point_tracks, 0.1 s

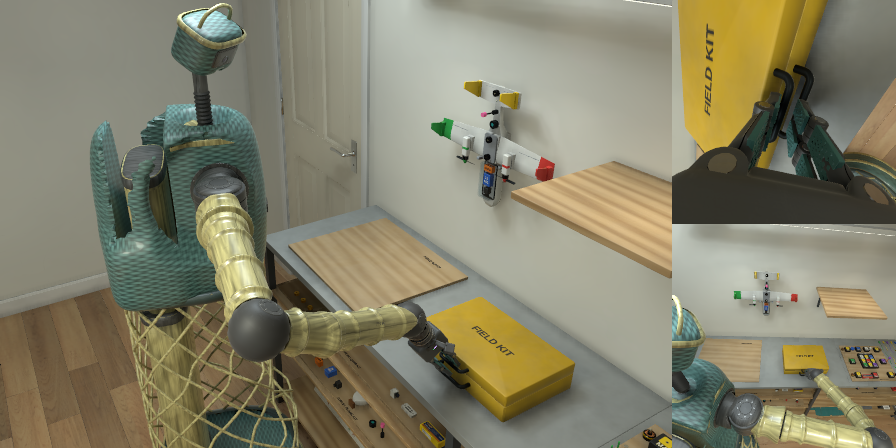R 294 368 1679, 51 59 63, -69 71 -10, 20. Base. Camera 1188, -2 -89 -46
0: (426.6, 340.2, 1.604)
1: (450.8, 355.9, 1.681)
2: (440.6, 367.1, 1.677)
base: (0.000, 0.000, 0.000)

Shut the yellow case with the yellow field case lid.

0: (427.4, 340.0, 1.605)
1: (452.1, 355.3, 1.682)
2: (440.7, 367.6, 1.678)
